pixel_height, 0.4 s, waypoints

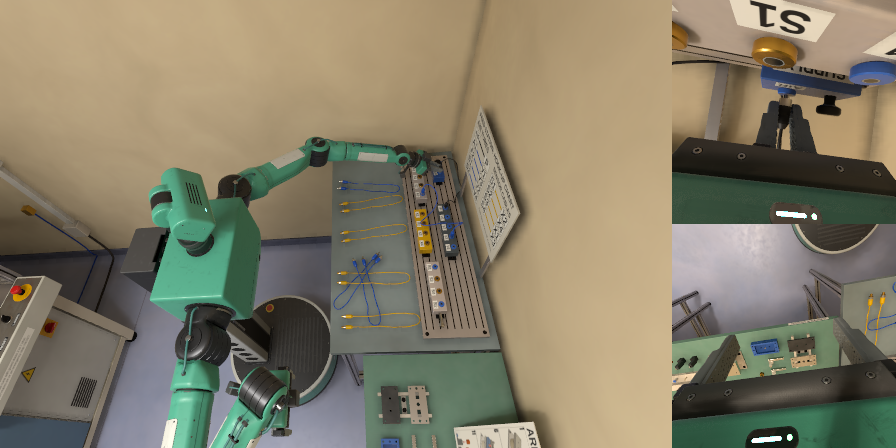R -230 925 97, 0 100 0, 0 0 100, 110. L 325 1216 1074, 85 52 3, -3 0 100, 14. Base. Camera 1298, -10 83 55, 99 12 0

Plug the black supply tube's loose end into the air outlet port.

R288402372500500500500 L438170065500500502486 B500500500
